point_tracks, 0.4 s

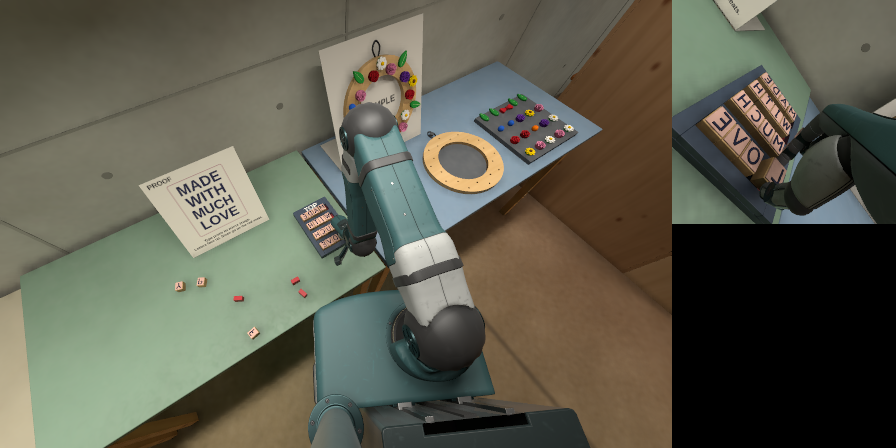R 23 30 1007, 12 29 95, -53 -79 30, 13, tips 15 26 124, 15 64 125, 7 44 63. Base. Camera 945, 0 -49 -87
0: (338.0, 221.8, 0.893)
1: (344.0, 235.2, 1.002)
2: (339.0, 227.8, 1.012)
3: (0.015, 0.026, 0.124)
4: (0.015, 0.064, 0.125)
5: (0.007, 0.044, 0.063)
base: (0.000, 0.000, 0.000)

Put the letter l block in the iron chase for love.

0: (337.0, 220.4, 0.900)
1: (342.7, 234.5, 1.007)
2: (339.7, 230.2, 1.015)
3: (0.016, 0.038, 0.121)
4: (0.018, 0.053, 0.122)
5: (0.007, 0.045, 0.063)
